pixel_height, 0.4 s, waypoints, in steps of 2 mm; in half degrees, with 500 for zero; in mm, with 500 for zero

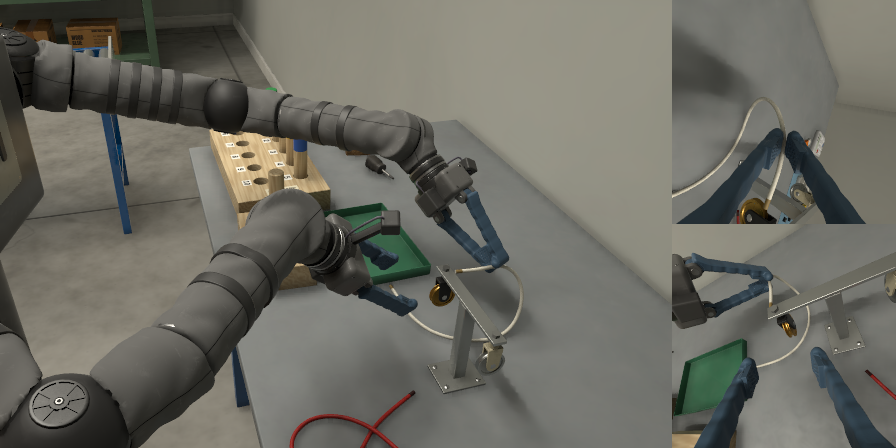R 99 567 731, 60 66 44, 28 34 -90, 66. L 267 580 811, 58 58 -57, 33 -81 -49, 4. Camera 1556, 1 54 84, 100 -2 0

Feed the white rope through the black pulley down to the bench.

R394282495500500500465 L489268487494491497496
